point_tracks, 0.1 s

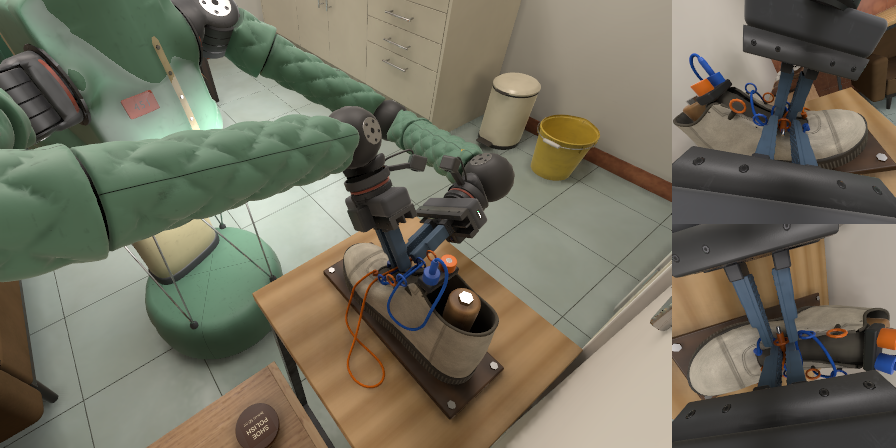R 102 59 586, 38 88 27, 46 7 -89, 8. L 125 47 596, -71 63 -31, -46 -8 89, 18. Camera 582, -4 -68 -73
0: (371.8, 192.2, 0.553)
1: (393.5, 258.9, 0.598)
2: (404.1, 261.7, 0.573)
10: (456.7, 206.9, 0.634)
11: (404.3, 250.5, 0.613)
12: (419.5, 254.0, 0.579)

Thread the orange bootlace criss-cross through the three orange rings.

0: (371.7, 192.0, 0.553)
1: (394.8, 259.1, 0.594)
2: (402.5, 261.1, 0.576)
10: (456.7, 206.9, 0.634)
11: (407.7, 251.3, 0.605)
12: (415.7, 253.1, 0.587)
